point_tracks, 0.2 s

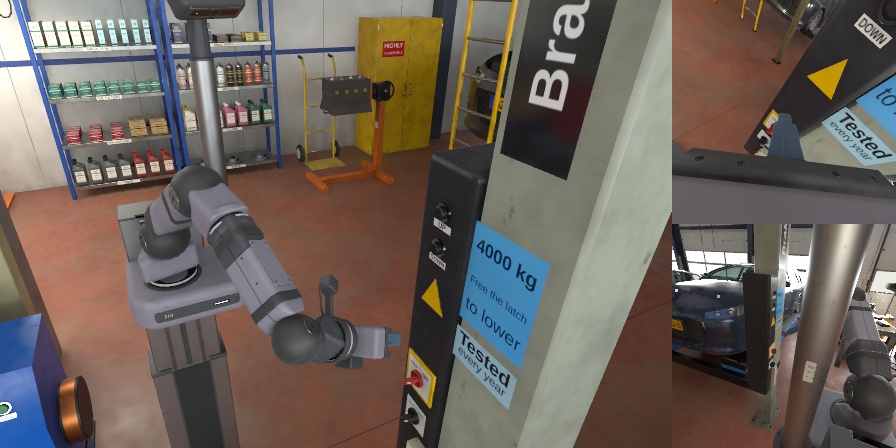R 107 217 817, 59 21 78, 80 -6 -59, 0. Camera 1737, 1 -88 -47
0: (356.5, 338.1, 0.723)
1: (387.0, 337.5, 0.823)
2: (396.4, 338.5, 0.811)

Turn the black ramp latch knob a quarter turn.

0: (353.6, 356.5, 0.738)
1: (386.0, 348.5, 0.837)
2: (394.9, 351.2, 0.824)
